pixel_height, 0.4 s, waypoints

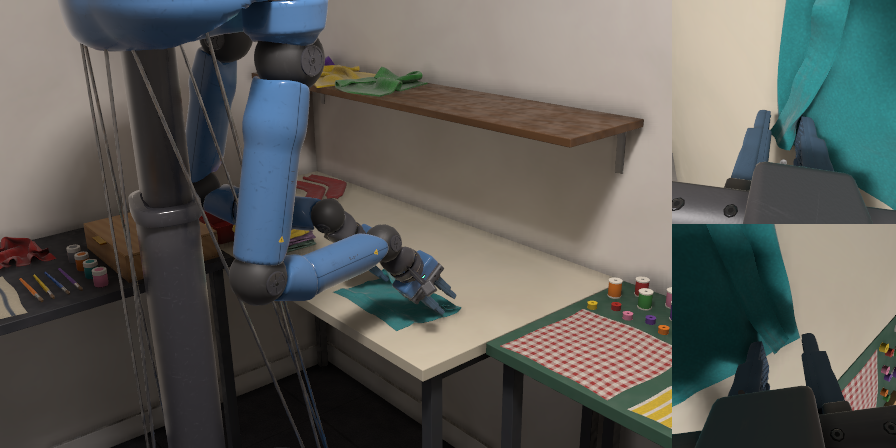R 193 732 1494, 58 75 33, 65 -66 38, 32. L 84 732 1669, 58 75 32, -65 66 -37, 25. Base. Camera 766, -2 34 94, 100 5 0

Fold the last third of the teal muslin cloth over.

R445298035474501544515 L388268034475500545522 B500500500
